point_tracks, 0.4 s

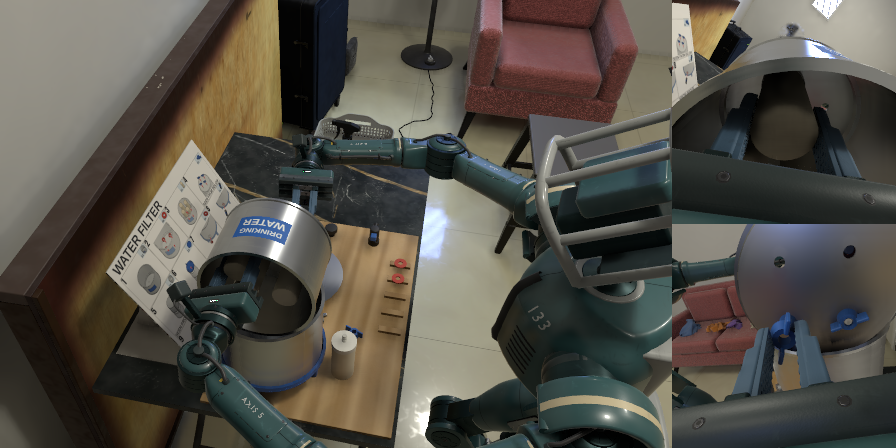R -65 -19 1189, -3 67 -74, -100 -7 -3, 20. L -161 63 1027, 18 -69 70, 91 -15 -38, 46. Base. Camera 1836, 3 -73 -69
0: (305.9, 175.7, 1.278)
1: (312.3, 213.9, 1.190)
2: (292.0, 212.4, 1.189)
10: (217.8, 316.6, 0.943)
11: (257.0, 257.6, 1.015)
12: (223.8, 262.7, 1.040)
base: (0.000, 0.000, 0.000)

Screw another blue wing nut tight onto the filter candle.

0: (298.1, 192.6, 1.268)
1: (280.2, 212.9, 1.159)
2: (270.7, 213.2, 1.166)
10: (218.0, 316.5, 0.943)
11: (254.7, 257.8, 1.016)
12: (226.4, 262.1, 1.038)
